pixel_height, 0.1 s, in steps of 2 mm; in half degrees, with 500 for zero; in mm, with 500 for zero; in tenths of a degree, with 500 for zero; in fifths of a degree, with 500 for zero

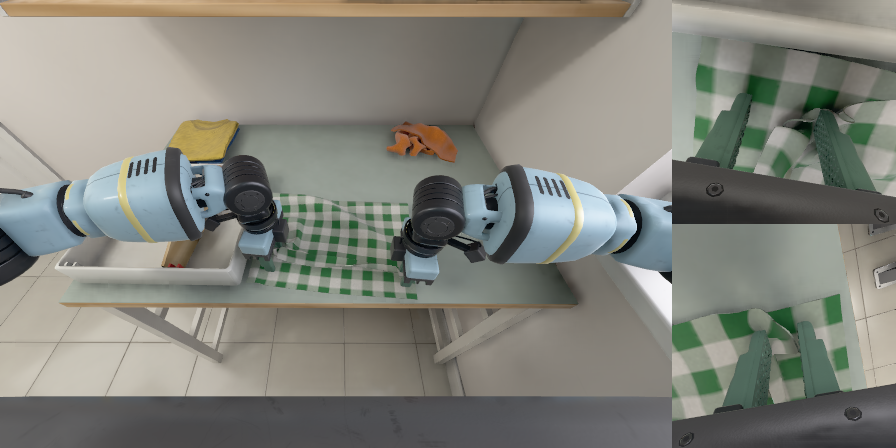R 145 481 242, 0 100 0, -10 0 -100, 22. L -137 481 290, 0 100 1, 11 -1 99, 50. Base. Head 0 52. Camera 1277, 0 79 62, 100 0 0

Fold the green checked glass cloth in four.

R405275397500500500499 L272256398500500500499
